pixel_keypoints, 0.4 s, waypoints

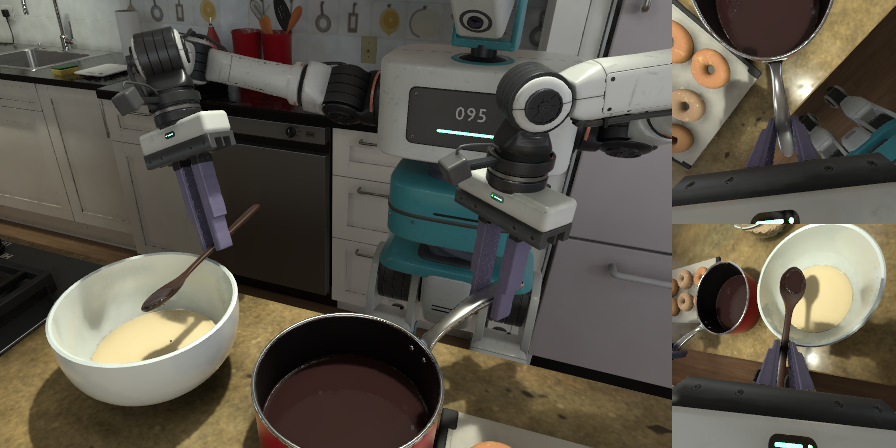R -166 24 668, 25 96 11, -83 16 53, 15. L 196 97 615, -1 87 49, -50 -43 75, 26. Camera 496, 1 -87 -49

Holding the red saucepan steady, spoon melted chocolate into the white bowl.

R336408512382519498374526491 L669489500646606484658619516
